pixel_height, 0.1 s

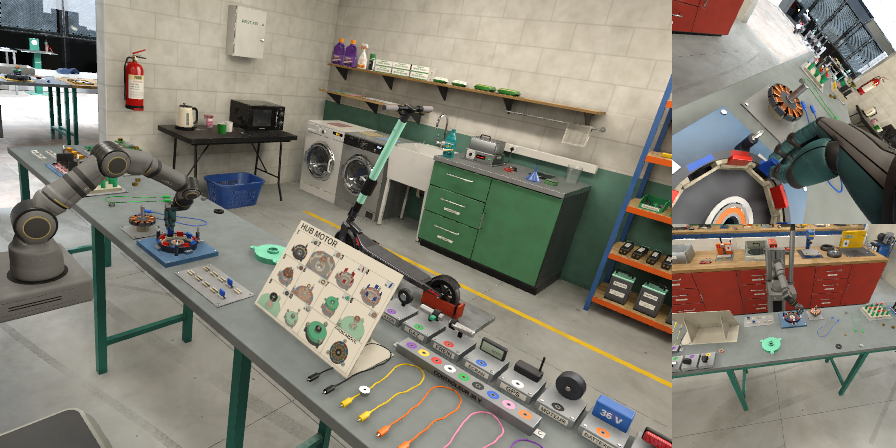R -523 701 1648, -2 100 1, -70 -2 72, 0, tips 12 33 104, 21 45 106, 5 46 105. Base. Camera 773, 5 34 94, 99 -15 0

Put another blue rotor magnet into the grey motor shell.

R170227068500502500500t503519492i497490496m499490495
